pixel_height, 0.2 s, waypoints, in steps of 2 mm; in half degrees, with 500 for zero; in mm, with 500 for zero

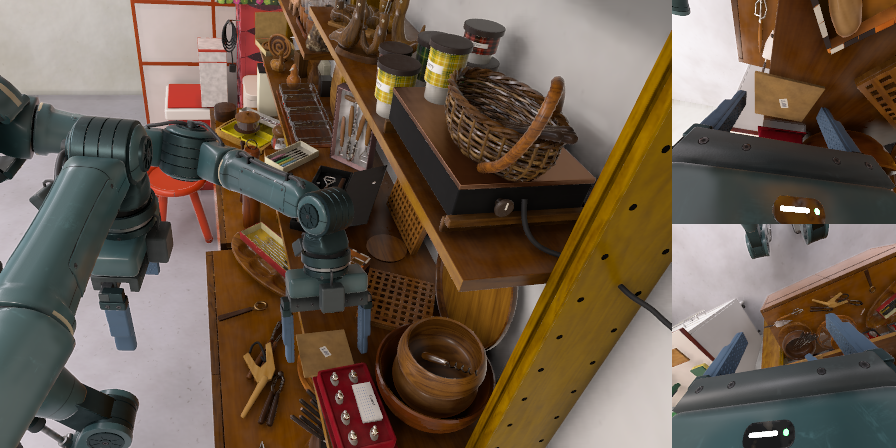R -188 489 437, 0 100 0, -4 0 100, 110. L 50 631 497, 10 92 -39, 98 -1 22, 99. Camera 1535, 6 62 78, 99 -10 0

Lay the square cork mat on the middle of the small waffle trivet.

R138299523 L326346453500499500473
